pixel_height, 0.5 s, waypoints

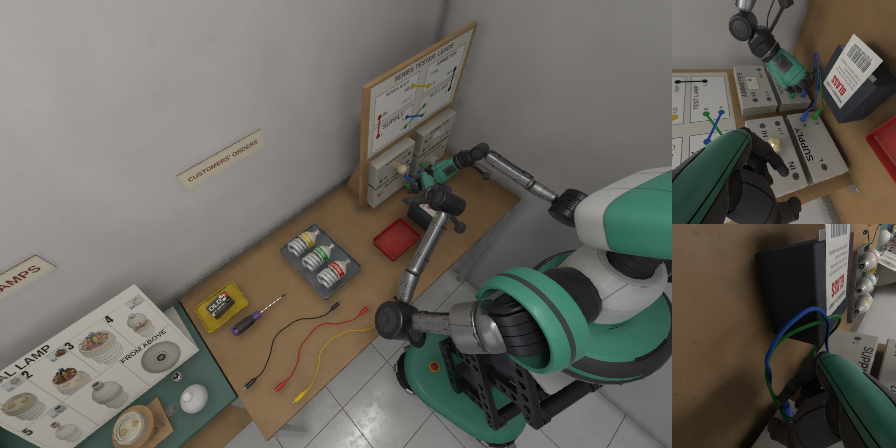R 343 998 880, -29 70 66, -71 30 -64, 9, tips 15 30 124, 15 64 125, 7 44 75, -10 40 66, -21 39 60. L 195 816 637, -64 69 33, -53 -8 -85, 14, tips 15 -26 124, 15 -68 125, 7 -43 74, -10 -40 66, -21 -39 60. Base. Camera 1053, -3 84 55, 100 4 0

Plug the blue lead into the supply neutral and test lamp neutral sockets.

R432174063503503502512t500496500i495516501m500500499r500500500l501500499 L407194235500500500501t500500500m500500500r500500500l500499499 B500500500
